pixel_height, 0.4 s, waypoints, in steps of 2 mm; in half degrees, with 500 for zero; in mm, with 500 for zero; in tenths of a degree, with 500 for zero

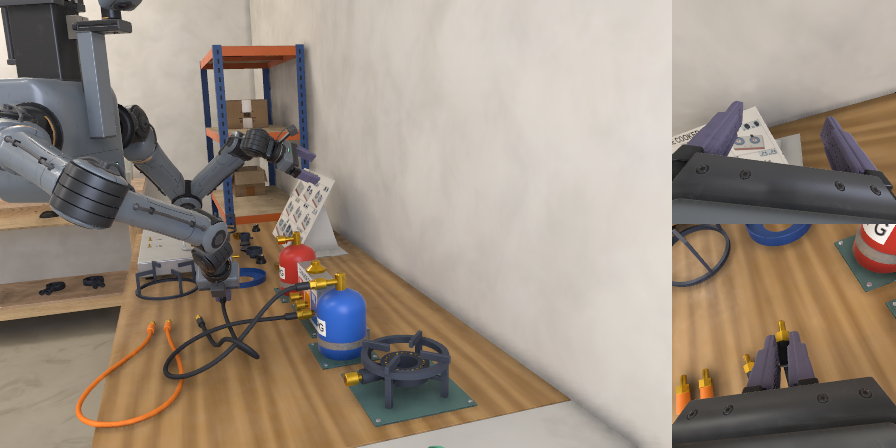R -296 455 1303, -8 71 70, 99 1 11, 15. L -80 201 1740, 78 43 46, 13 60 -79, 94. Base. Camera 1344, -1 21 98, 100 3 0

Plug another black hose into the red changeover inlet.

R229289449500535500485 L312167572 B500500500
